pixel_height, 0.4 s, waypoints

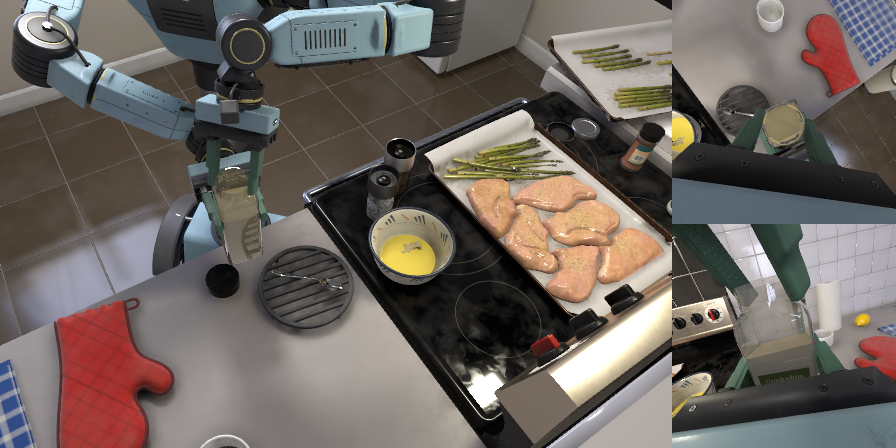R -127 698 539, 38 0 -93, -93 -1 -38, 63. L -131 624 553, -11 90 -43, -97 0 26, 53. Camera 890, 3 79 61, 100 -4 0

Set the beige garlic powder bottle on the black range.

R239217192500500500489 L233180266500500499490
